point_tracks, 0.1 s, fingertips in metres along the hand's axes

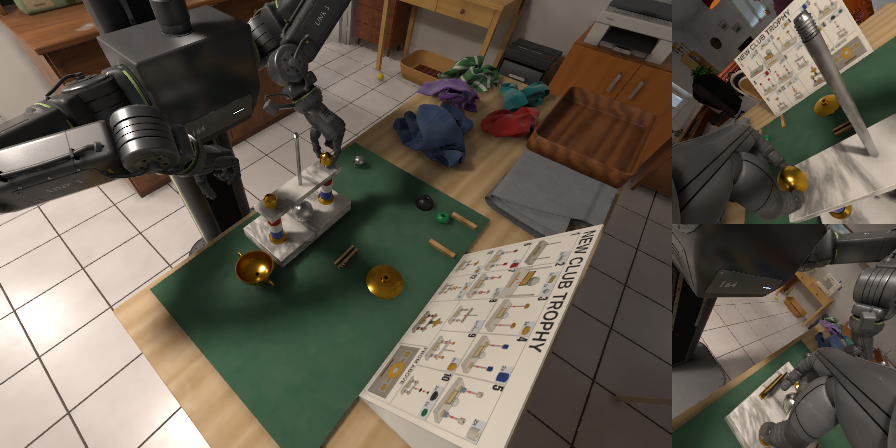R -225 -76 605, -3 61 80, 44 -70 55, 25, tips 12 13 104, 12 66 106, 5 36 62, -8 33 56, -18 33 50. L -20 -154 709, -3 61 79, -89 -38 25, 13, tips 13 -21 104, 13 -54 105, 6 -38 52, -9 -35 47, -18 -35 43. Base. Camera 657, 3 -61 -79
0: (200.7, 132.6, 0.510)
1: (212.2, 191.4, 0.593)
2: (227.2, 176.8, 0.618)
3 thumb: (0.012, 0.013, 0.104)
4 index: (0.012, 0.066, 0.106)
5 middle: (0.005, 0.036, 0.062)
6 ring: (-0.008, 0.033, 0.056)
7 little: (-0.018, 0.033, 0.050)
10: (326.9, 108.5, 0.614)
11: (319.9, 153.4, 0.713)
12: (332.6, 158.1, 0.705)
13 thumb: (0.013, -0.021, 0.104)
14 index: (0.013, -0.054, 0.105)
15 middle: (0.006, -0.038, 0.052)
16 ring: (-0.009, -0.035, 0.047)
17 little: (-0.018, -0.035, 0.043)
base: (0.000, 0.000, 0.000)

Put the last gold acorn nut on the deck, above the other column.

0: (200.8, 132.5, 0.510)
1: (212.2, 191.4, 0.593)
2: (227.2, 176.7, 0.618)
4 index: (0.012, 0.066, 0.105)
6 ring: (-0.009, 0.033, 0.055)
7 little: (-0.017, 0.033, 0.050)
10: (326.6, 111.4, 0.619)
11: (322.1, 156.5, 0.717)
12: (329.8, 159.4, 0.712)
13 thumb: (0.014, -0.032, 0.102)
14 index: (0.015, -0.041, 0.101)
16 ring: (-0.009, -0.036, 0.047)
